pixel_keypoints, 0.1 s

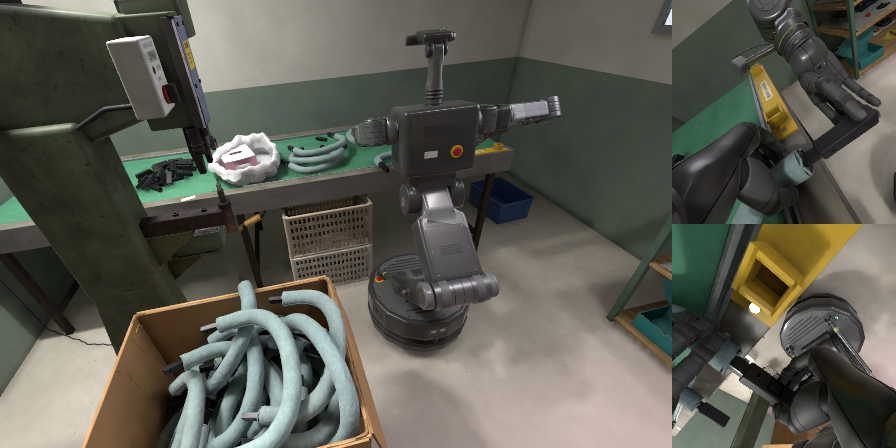R 542 -326 1653, -97 23 -11, 14 84 52, 22, tips 12 30 124, 21 67 125, 4 67 125, -13 62 122, -28 63 109. L 514 -378 1751, 9 87 48, -98 16 -12, 33, tips 12 -20 124, 20 -68 125, 3 -68 126, -13 -67 122, -28 -64 109. Base. Camera 1494, -7 -82 -57

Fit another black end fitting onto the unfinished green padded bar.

R623396504602400507602407503t507525491i499485495m501489495r501501500l500500500 L595363496590397496597396495t504470491i500515496m501509497r500506498l500500500 B500500500
